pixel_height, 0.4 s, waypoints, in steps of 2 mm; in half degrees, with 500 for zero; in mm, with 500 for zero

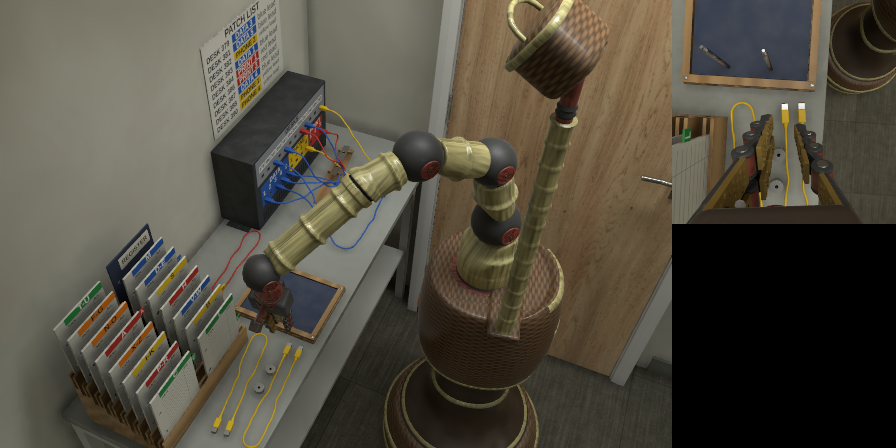R -139 1363 1015, 8 97 24, 95 0 -33, 24. Camera 2308, 0 71 71, 100 0 0

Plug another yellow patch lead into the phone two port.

R282352412499501497500
